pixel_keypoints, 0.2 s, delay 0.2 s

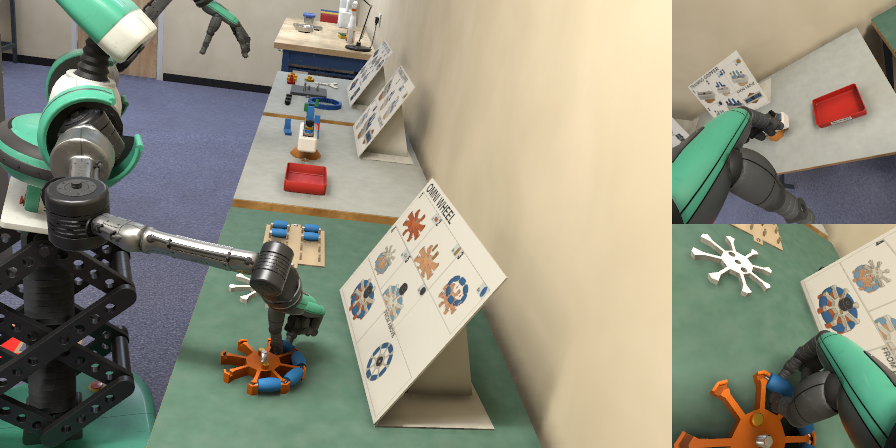R -90 206 1165, -17 90 40, 48 -28 83, 7, tips 15 32 124, 15 64 125, 7 45 62, -10 42 56, -22 42 51. L -307 -474 1872, -13 92 38, -94 1 -35, 96, tips 15 12 123, 21 -106 124, 4 -106 125, -13 -107 122, -28 -104 102. Base. Camera 663, 13 -92 -38

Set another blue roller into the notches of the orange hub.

R455588502444682504450675499t500512497i502487496m500500500r500501500l501500500 L391175500 B500500500
